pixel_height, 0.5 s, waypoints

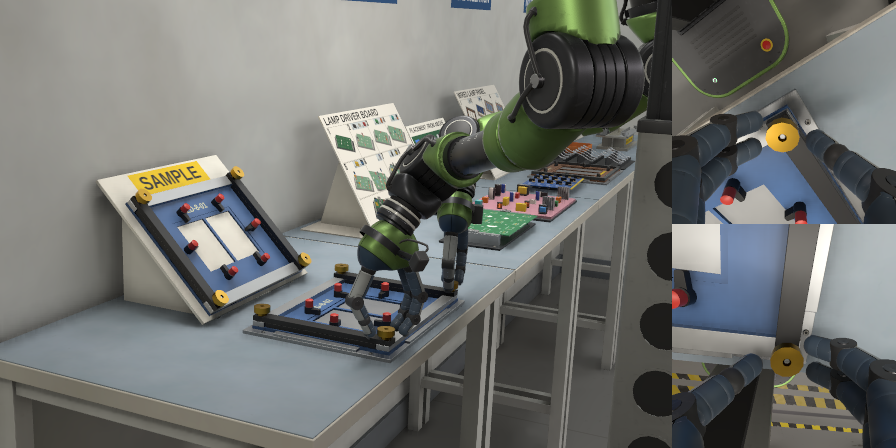R 207 427 1488, -1 100 1, 25 -1 97, 32, tips 0 -25 145, 12 24 147, -12 24 147. L 82 427 1242, 1 100 1, -89 1 -45, 32, tips 0 25 145, 12 -24 147, -12 -24 147. Base. Camera 468, 1 22 98, 100 -3 0

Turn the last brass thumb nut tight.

R450278042505348502500t500500500i500500500m500500500 L385324042505348496501t500500500i500499500m500500500 B500500500
